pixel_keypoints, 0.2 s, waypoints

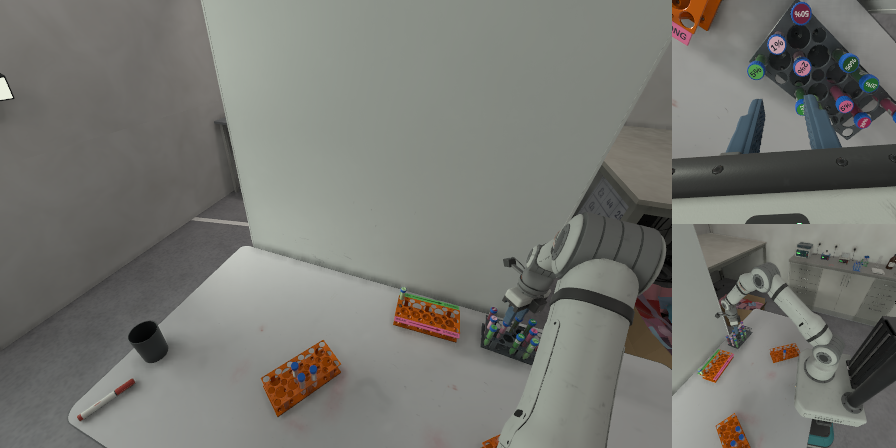R 525 276 850, 0 81 58, 94 -20 29, 36. Base. Camera 872, 0 -82 -57

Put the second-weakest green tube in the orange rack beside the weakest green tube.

R711610479686656481702646481 B500500500
